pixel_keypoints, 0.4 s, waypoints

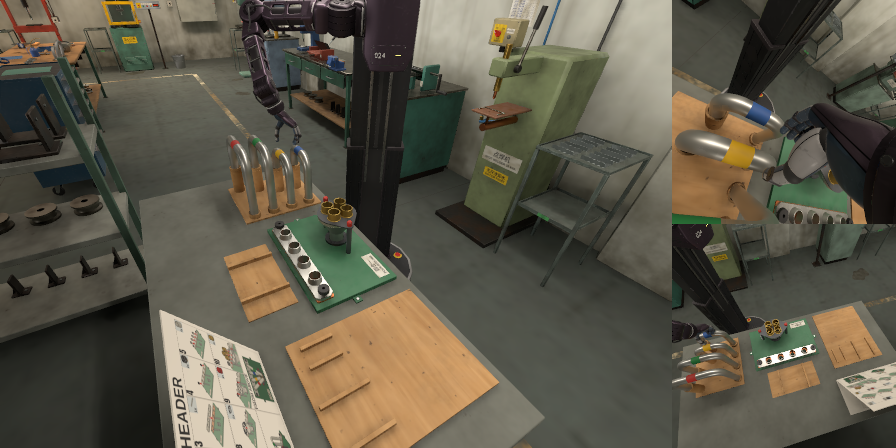R -192 -323 1211, -21 83 52, 95 5 31, 51, tips 12 7 105, 18 71 106, 3 71 105, -10 72 102, -23 73 92. Base. Camera 741, 1 -80 -60

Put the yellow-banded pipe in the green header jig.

R452339528437384516457386532t500500500i500500500m500500500r500500500l500500500 B500500500
